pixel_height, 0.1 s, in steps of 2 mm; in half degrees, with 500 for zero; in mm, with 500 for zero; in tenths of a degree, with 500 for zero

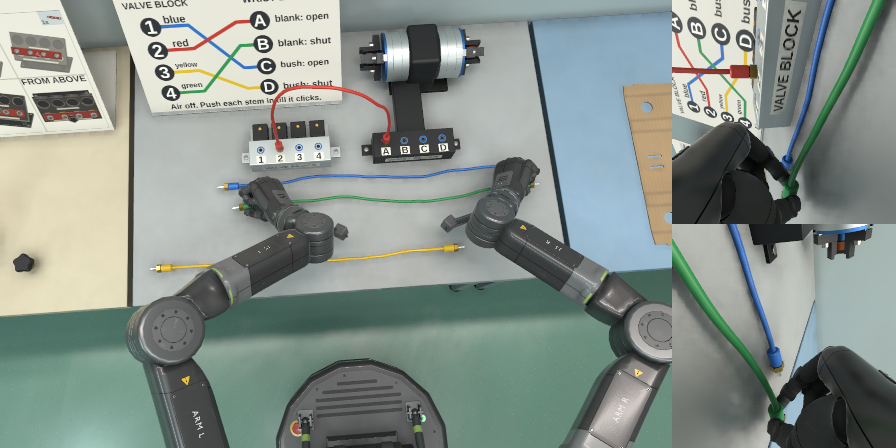R 399 1073 322, 72 70 5, -6 -2 100, 1, tips 15 36 123, 18 59 124, 7 45 63, -10 43 56, -22 42 51. L -177 1073 276, -72 69 -5, 12 5 -99, 1, tips 15 -35 124, 16 -58 126, 7 -44 68, -10 -40 60, -21 -40 54. Base. Camera 1949, 0 98 22, 100 0 0

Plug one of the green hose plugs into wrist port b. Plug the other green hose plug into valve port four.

R528178452502505516499t504509497i499491496m500500499r500500500l501500500 L245202452509491486499t502486495i503516494m500500498r500499497l500500499 B500500500
